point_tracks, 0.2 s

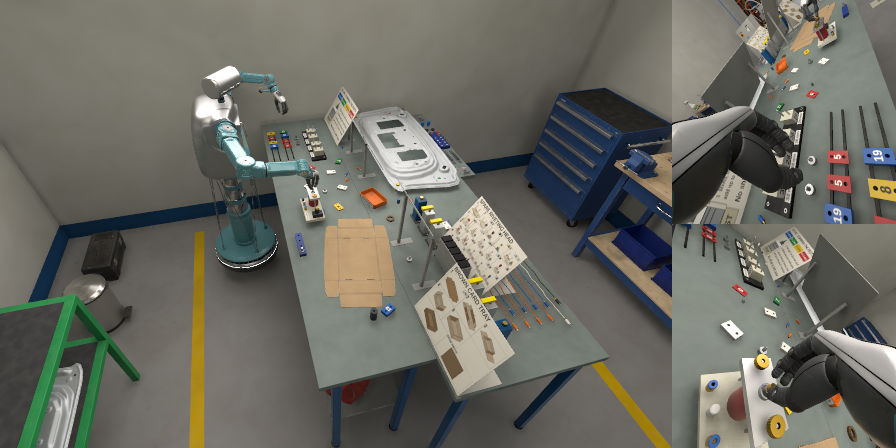R -132 -213 2110, 0 72 70, 52 -59 61, 12, tips 16 32 124, 24 60 126, 7 60 125. L -379 -781 2600, 0 73 68, -80 -41 44, 28, tips 15 -25 125, 24 -68 126, 6 -68 125. Base. Camera 1466, 0 -73 -69
0: (310.7, 167.8, 2.026)
1: (310.0, 186.7, 2.100)
2: (313.2, 183.7, 2.119)
3: (0.016, 0.032, 0.124)
4: (0.024, 0.060, 0.126)
5: (0.007, 0.060, 0.125)
10: (278.7, 94.0, 2.519)
11: (278.1, 109.8, 2.611)
12: (283.1, 111.6, 2.590)
13: (0.015, -0.025, 0.125)
14: (0.024, -0.068, 0.126)
15: (0.006, -0.068, 0.125)
base: (0.000, 0.000, 0.000)

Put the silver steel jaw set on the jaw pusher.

0: (310.7, 163.7, 2.029)
1: (309.4, 183.1, 2.101)
2: (313.5, 179.7, 2.124)
3: (0.015, 0.029, 0.124)
4: (0.023, 0.065, 0.126)
5: (0.007, 0.064, 0.125)
